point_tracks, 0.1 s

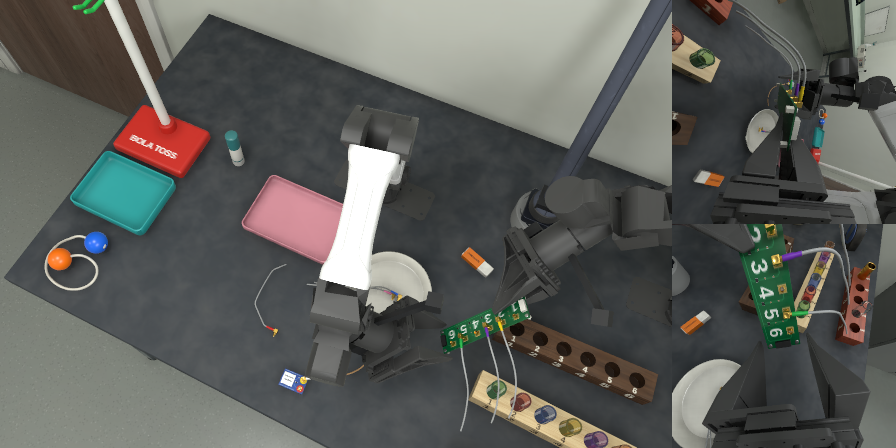R 165 182 919, 76 39 51, 4 76 -64, 56. L 245 126 876, -75 57 33, -64 -51 -57, 4. Camera 1048, -1 -44 -90
0: (385.6, 315.4, 0.857)
1: (437.3, 318.5, 0.943)
2: (444.7, 361.8, 0.894)
10: (571.1, 263.6, 0.836)
11: (495.8, 304.2, 0.869)
12: (503.6, 311.2, 0.883)

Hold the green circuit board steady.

0: (384.4, 314.9, 0.857)
1: (436.4, 317.9, 0.943)
2: (443.4, 361.4, 0.895)
10: (571.1, 263.6, 0.836)
11: (496.5, 304.8, 0.870)
12: (503.0, 310.6, 0.882)
